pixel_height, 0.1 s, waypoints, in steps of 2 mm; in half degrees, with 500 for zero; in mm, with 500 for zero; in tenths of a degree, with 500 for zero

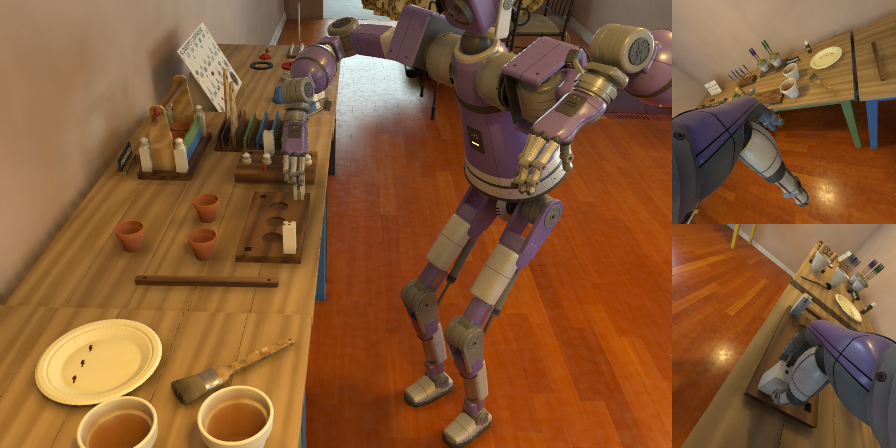R -87 776 1499, 0 100 2, -7 2 -100, 42, tips 11 19 124, 21 77 126, 4 76 126, -12 77 122. L 348 471 925, 0 100 0, 84 0 54, 96, tips 15 12 123, 21 -106 124, 4 -106 125, -13 -107 122. Base. Camera 1663, 1 53 85, 100 -1 0

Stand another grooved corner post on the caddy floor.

R296157461500500500502t504497500i500500500m500500500r500500500 L543172596500500500500 B500500500
